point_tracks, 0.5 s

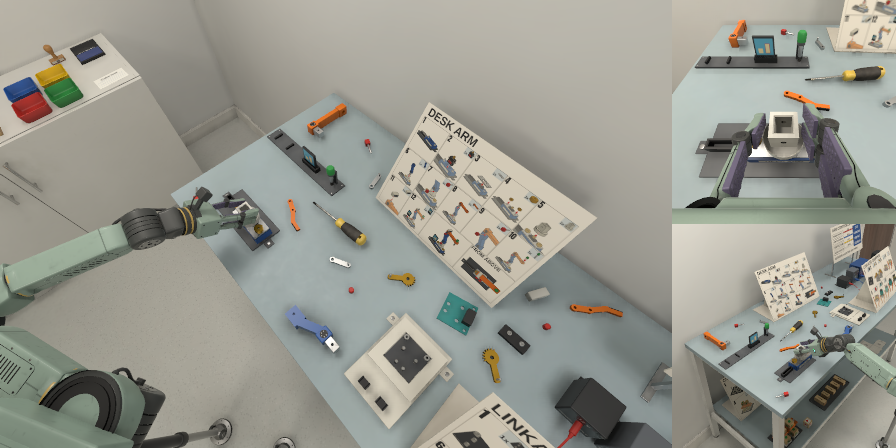R -242 -38 851, 64 -20 74, 66 64 -40, 47. Base. Camera 795, -5 -50 -86
0: (200.4, 217.0, 0.762)
1: (236.8, 201.0, 0.865)
2: (250.5, 216.5, 0.838)
base: (0.000, 0.000, 0.000)

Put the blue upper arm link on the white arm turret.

0: (189.9, 215.3, 0.696)
1: (229.7, 207.4, 0.810)
2: (246.3, 220.1, 0.769)
